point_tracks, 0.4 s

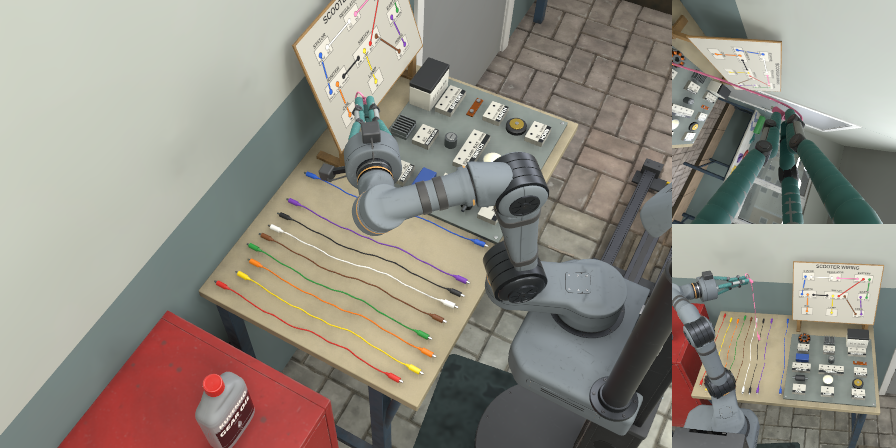R 56 -230 1545, -6 -70 71, -90 -27 -34, 9. Base. Camera 1653, -6 -57 -82
0: (369.3, 143.2, 1.459)
1: (370.6, 106.8, 1.550)
2: (357.3, 101.9, 1.540)
base: (0.000, 0.000, 0.000)

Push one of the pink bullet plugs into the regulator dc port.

0: (369.3, 143.2, 1.459)
1: (370.2, 106.7, 1.549)
2: (357.7, 102.1, 1.540)
